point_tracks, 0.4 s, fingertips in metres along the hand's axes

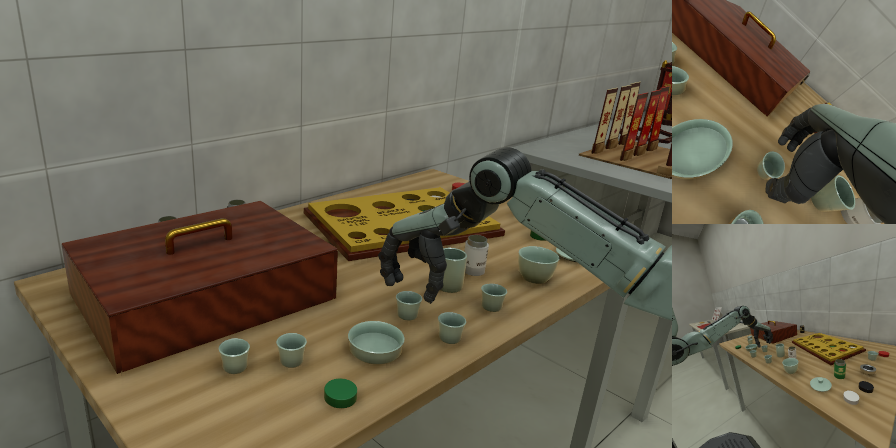R 131 103 1012, -4 91 41, -69 -33 65, 60, tips 20 17 149, 31 95 150, 8 96 150, -13 48 79. Base. Camera 555, 3 -92 -40
0: (417.6, 219.4, 0.963)
1: (428.8, 291.9, 0.986)
2: (393.4, 273.8, 1.038)
3 thumb: (0.020, 0.017, 0.149)
4 index: (0.031, 0.095, 0.150)
5 middle: (0.008, 0.096, 0.150)
6 ring: (-0.013, 0.048, 0.079)
base: (0.000, 0.000, 0.000)

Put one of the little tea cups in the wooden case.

0: (417.0, 222.2, 0.965)
1: (427.7, 294.3, 0.989)
2: (393.0, 276.4, 1.040)
3 thumb: (0.020, 0.018, 0.149)
4 index: (0.031, 0.093, 0.150)
5 middle: (0.008, 0.094, 0.150)
6 ring: (-0.013, 0.048, 0.080)
